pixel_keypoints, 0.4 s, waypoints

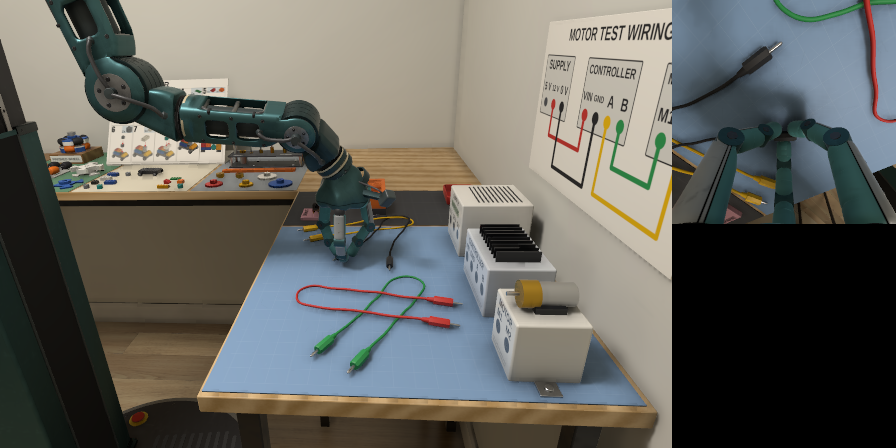R 16 49 780, 4 92 39, -94 16 -30, 13, tips 0 -12 152, 12 7 152, -15 9 153. Base. Camera 364, -3 -92 -39

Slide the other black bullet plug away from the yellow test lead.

R503441495511534493501538497t500502499i497500498m508495496 B500500500
